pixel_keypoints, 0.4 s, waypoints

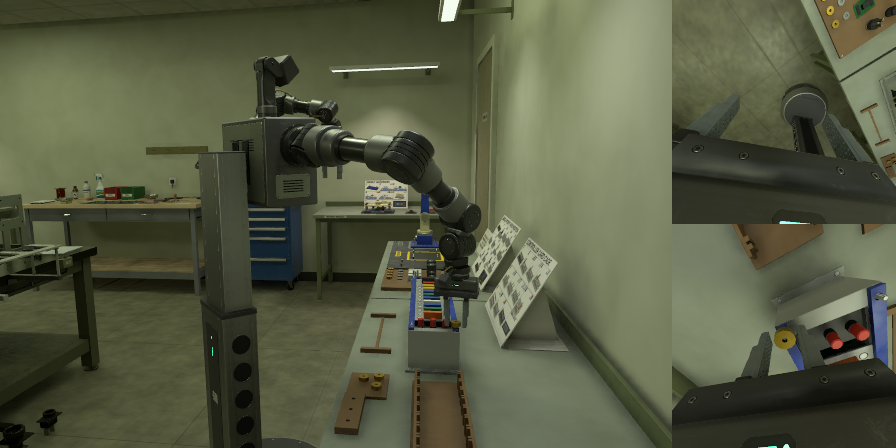R 319 260 1376, 2 99 15, -93 -4 35, 34. L -17 -211 2277, 2 99 15, 54 11 -84, 110. Base. Camera 605, -2 -99 -15

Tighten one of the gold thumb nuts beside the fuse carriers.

R619579500625640517611646483 L495386500 B500500500
